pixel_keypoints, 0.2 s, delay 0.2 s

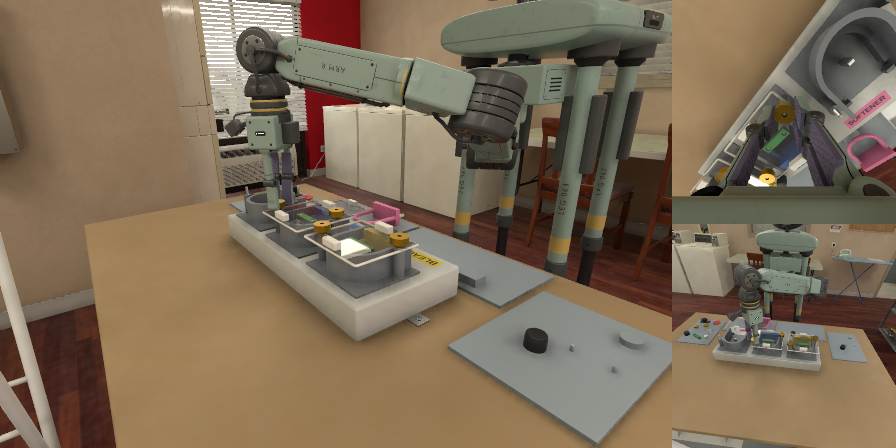R -108 -49 701, 4 94 34, 28 -33 90, 24. Base. Camera 309, -3 -94 -34

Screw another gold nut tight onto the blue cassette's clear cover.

R435360501436460521446457482 B500500500
